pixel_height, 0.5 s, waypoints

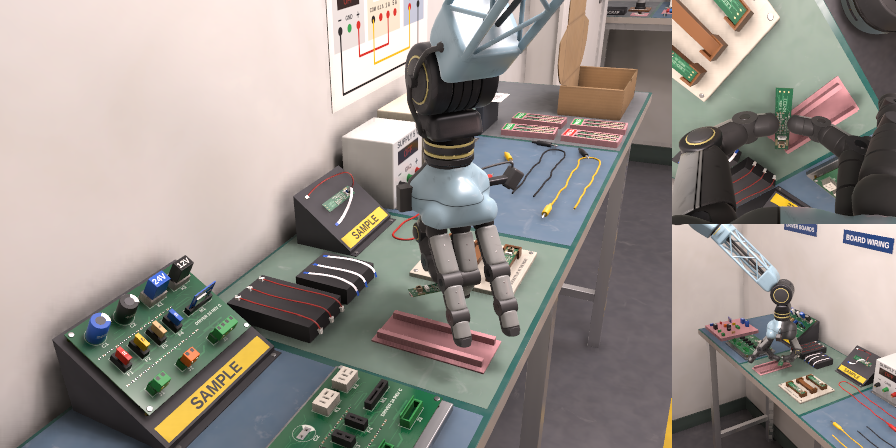R 120 454 730, 0 100 0, 27 0 -96, 8, tips 0 -18 158, 30 114 166, 0 14 160, -30 113 166. Camera 507, -2 44 90, 100 5 0

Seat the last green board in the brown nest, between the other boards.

R450274053500561500497t500502499i500500500m500498499r500500500
